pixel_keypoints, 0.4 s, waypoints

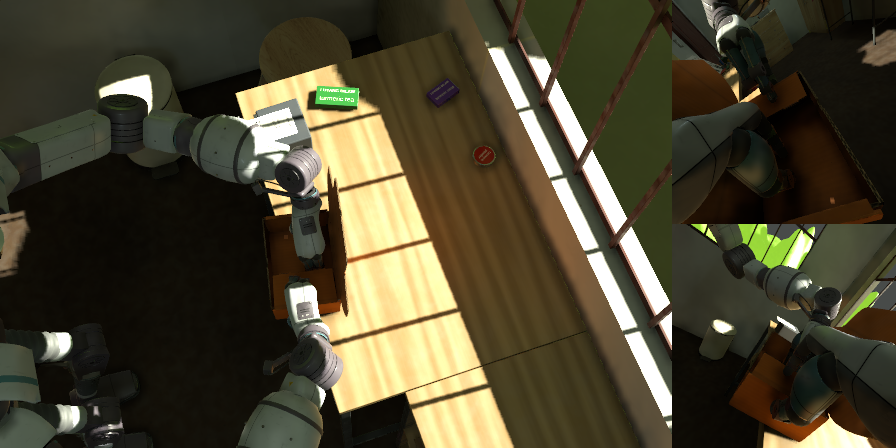R -81 173 1873, -2 3 100, -14 -99 3, 27, tips 22 27 153, 21 95 155, 9 54 93. L -65 74 1979, 4 39 92, -26 -89 39, 12, tips 22 -36 153, 23 -81 155, 9 -54 93. Base. Camera 2644, -3 -39 -92

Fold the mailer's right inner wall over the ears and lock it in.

R462601512466623507465611510t502529492i505472493m500500493 L469522507470538508473560507t501499499i498488501m500500500 B500500500
